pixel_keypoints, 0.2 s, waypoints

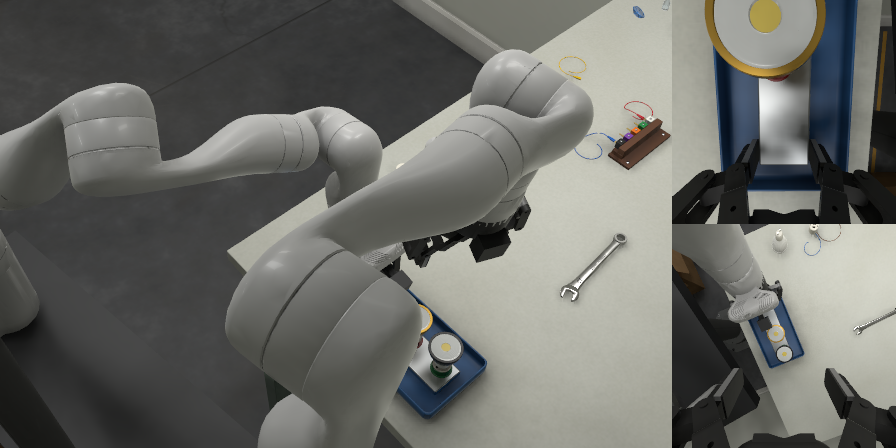R 148 29 969, -7 43 90, 95 -25 20, 85. L 51 117 1225, 13 72 68, -76 52 -40, 53. Camera 1073, 0 -61 -79

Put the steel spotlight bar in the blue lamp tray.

R642467500 L523530500510635498552588503
